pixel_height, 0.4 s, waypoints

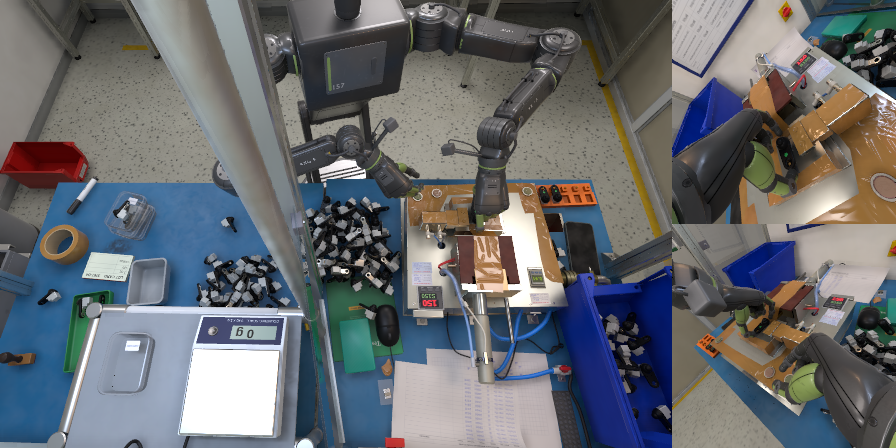R 188 857 510, 68 65 34, 33 14 -93, 6, tips 15 32 125, 15 61 125, 6 44 74, -10 41 66, -22 39 60. L 332 881 421, 10 99 -1, 4 0 100, 38, tips 14 -11 117, 15 -83 117, 6 -44 64, -10 -42 58, -22 -41 52. Base. Camera 1014, -3 91 41, 100 3 0

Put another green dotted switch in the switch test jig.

R417180157500500500499t500500500i500501500m500500500r500500499l500500500 L479210145500500500506t501505501i500500500m500500500r500501500l500500500 B500500500
